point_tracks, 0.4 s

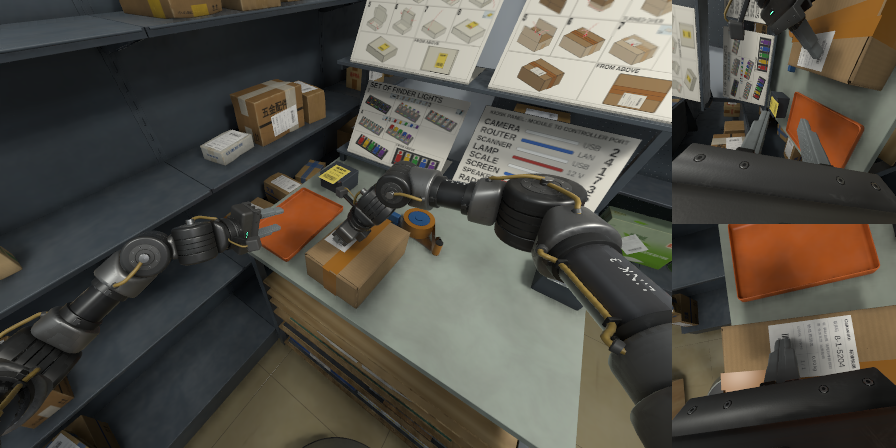R 7 41 776, -41 41 82, 57 -58 58, 0. L -154 -12 689, 60 -23 77, -25 86 45, 40. Base. Head 0 45. Camera 697, 0 -71 -71
0: (357.1, 219.7, 0.678)
1: (335.4, 239.1, 0.770)
2: (339.3, 234.9, 0.782)
10: (234.0, 230.3, 0.597)
11: (273.7, 228.3, 0.702)
12: (277.1, 208.2, 0.675)
base: (0.000, 0.000, 0.000)
head: (0.001, 0.785)

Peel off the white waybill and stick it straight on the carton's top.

0: (373.2, 209.2, 0.633)
1: (344.7, 232.2, 0.719)
2: (352.9, 223.3, 0.742)
10: (234.2, 230.2, 0.597)
11: (273.8, 228.3, 0.703)
12: (277.2, 208.2, 0.676)
